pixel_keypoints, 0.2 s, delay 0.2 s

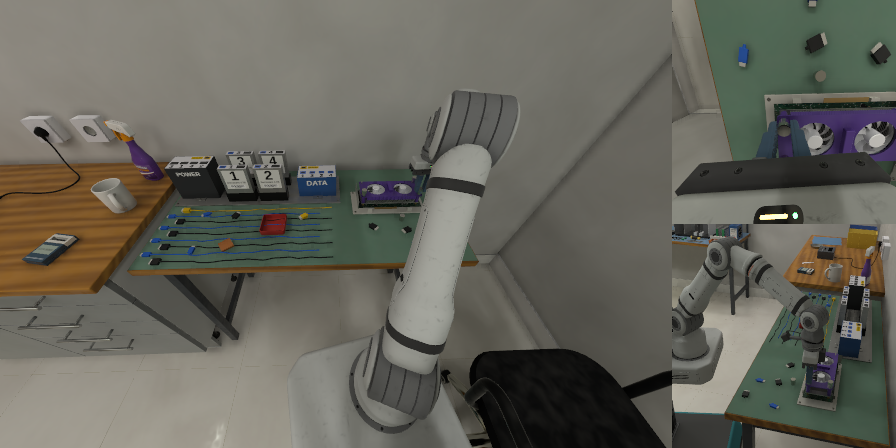R 305 -129 807, 0 69 73, -100 7 -7, 17. Camera 590, 0 -69 -72

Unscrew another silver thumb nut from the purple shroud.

R593400501584443506582448495
